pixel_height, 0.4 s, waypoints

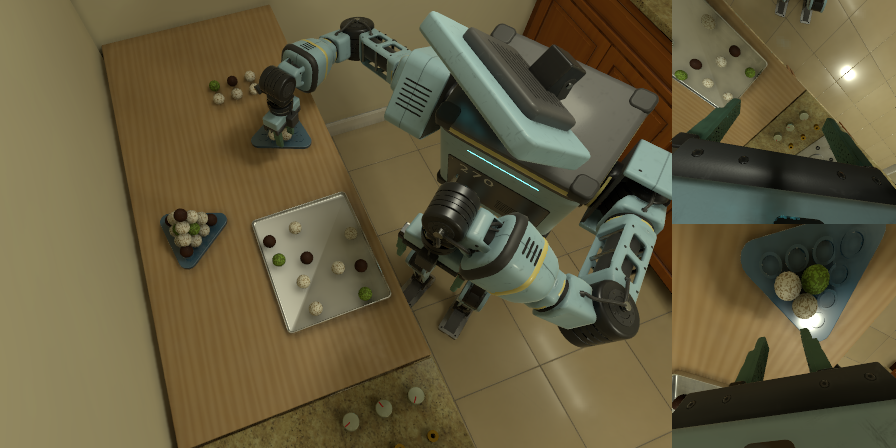R -153 1076 867, -1 100 0, 52 0 85, 44. L 172 825 351, 0 100 0, 79 0 -61, 110. Base. Camera 1151, 0 88 47, 100 1 0

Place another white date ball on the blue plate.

R289180081500500500500 L427266326 B500500500
